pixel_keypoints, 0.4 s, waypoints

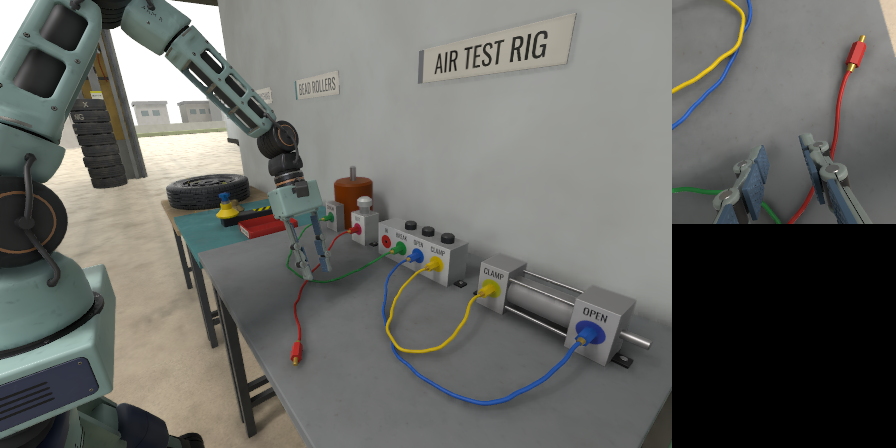R -45 92 673, 28 96 10, -78 28 -55, 36. Base. Camera 409, -5 -94 -34

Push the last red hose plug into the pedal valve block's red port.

R454506373477595346448602374 B500500500
